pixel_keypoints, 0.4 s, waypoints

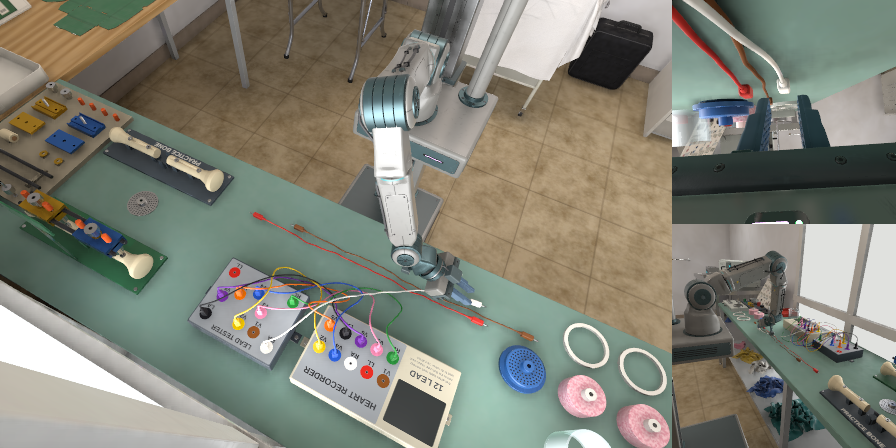R 337 183 983, 76 56 33, 37 -79 48, 25. Base. Camera 958, 5 -51 -86

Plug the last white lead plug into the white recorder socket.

R603578514632624514635601514 B500500500
